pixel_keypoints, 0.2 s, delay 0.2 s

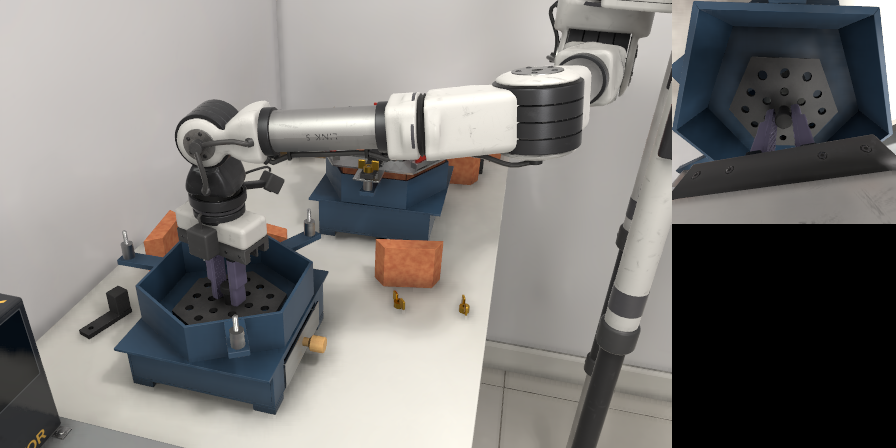R -143 90 830, 1 87 50, 85 26 -46, 21. Base. Camera 1369, 0 -87 -50

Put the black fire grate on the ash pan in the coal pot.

R384481500377589504408609496 B500500500
